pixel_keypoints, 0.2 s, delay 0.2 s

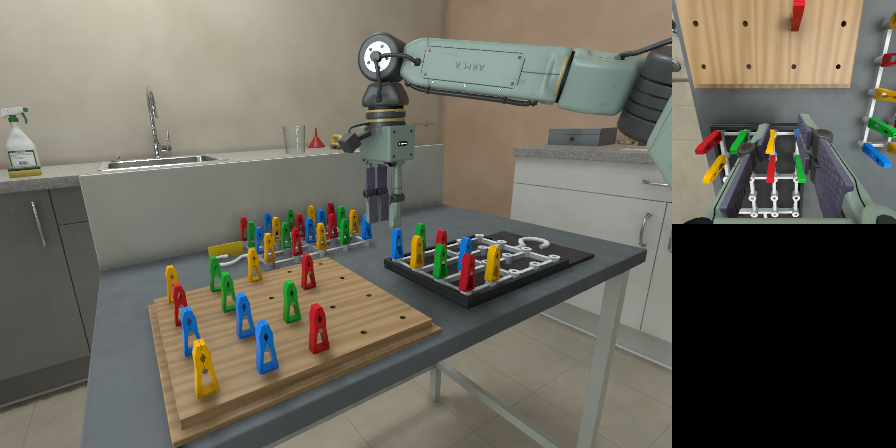R 87 -18 625, 4 96 28, -50 -22 84, 34. Camera 281, -4 -96 -27

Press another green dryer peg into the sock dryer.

R505385369518510370499499380
